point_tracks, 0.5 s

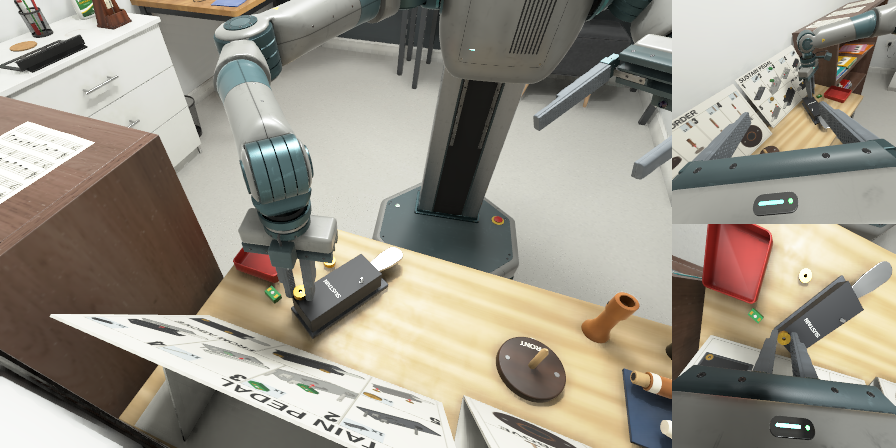R -61 112 609, 3 68 73, 98 11 -15, 23. L 316 -106 449, -81 59 2, -41 -58 70, 128. Base. Camera 590, -3 -68 -73
0: (290.5, 243.6, 0.521)
1: (287.0, 287.0, 0.612)
2: (311.6, 290.6, 0.606)
10: (666.8, 80.9, 0.447)
11: (539.7, 116.4, 0.501)
12: (648.5, 166.1, 0.397)
base: (0.000, 0.000, 0.000)

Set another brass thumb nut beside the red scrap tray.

0: (290.4, 244.0, 0.521)
1: (283.8, 283.3, 0.617)
2: (314.5, 294.3, 0.601)
10: (667.0, 80.7, 0.446)
11: (539.8, 116.4, 0.501)
12: (648.5, 166.2, 0.397)
